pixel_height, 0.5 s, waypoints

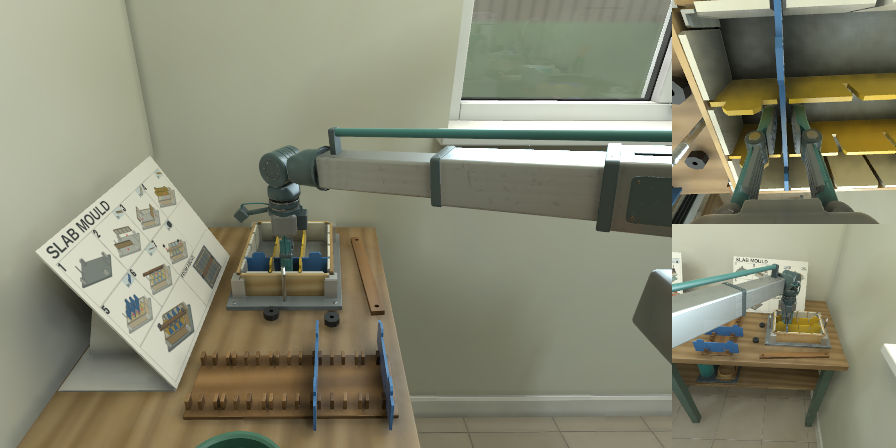R -105 515 824, 0 100 1, -1 -1 100, 16. Base. Camera 567, 0 45 89, 100 -1 0

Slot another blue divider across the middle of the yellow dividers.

R286236127499509500500 B500500500
